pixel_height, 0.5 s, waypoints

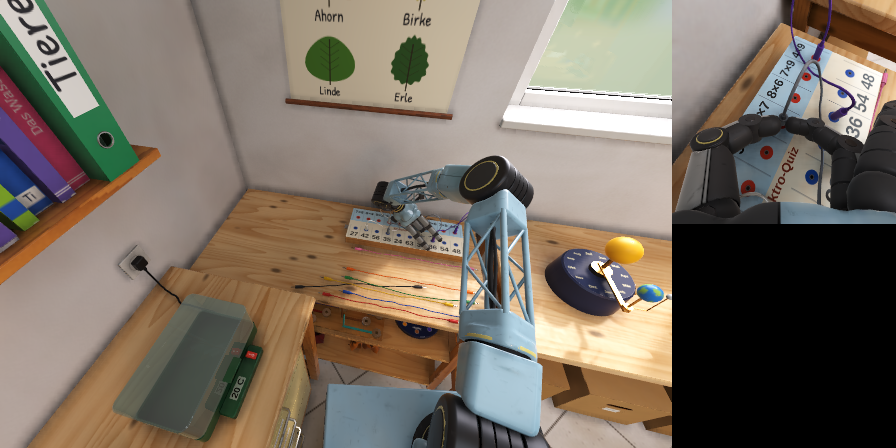R 380 867 844, 71 70 12, 20 -3 -98, 4, tips 0 -16 158, 30 124 157, 0 12 161, -30 124 157. Base. Camera 932, 0 72 70, 100 0 0

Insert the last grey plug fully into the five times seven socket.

R421223065500500500503t500498500i500501500m500501500r500499500 B500500500
